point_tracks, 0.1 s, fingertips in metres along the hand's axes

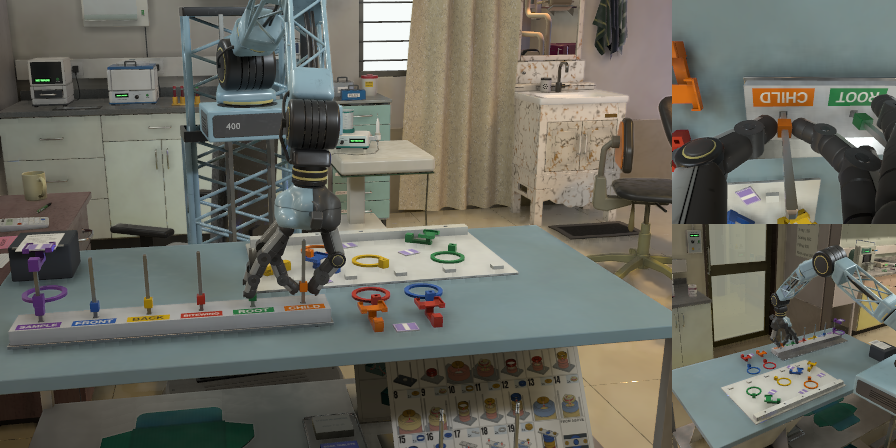R -57 102 1328, -6 96 25, -99 -3 -15, 13, tips 0 -19 175, 30 94 176, 0 17 177, -30 94 176. Base. Camera 524, -1 -96 -27
0: (306.4, 215.0, 1.298)
1: (311.9, 281.5, 1.331)
2: (293.3, 281.2, 1.326)
3 thumb: (0.000, -0.019, 0.175)
4 index: (0.030, 0.094, 0.176)
5 middle: (0.000, 0.017, 0.177)
6 ring: (-0.030, 0.094, 0.176)
base: (0.000, 0.000, 0.000)

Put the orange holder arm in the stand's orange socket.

0: (306.0, 194.5, 1.288)
1: (316.1, 262.1, 1.322)
2: (288.4, 261.5, 1.315)
3 thumb: (0.000, -0.028, 0.175)
4 index: (0.030, 0.111, 0.168)
5 middle: (0.000, 0.025, 0.177)
6 ring: (-0.030, 0.110, 0.168)
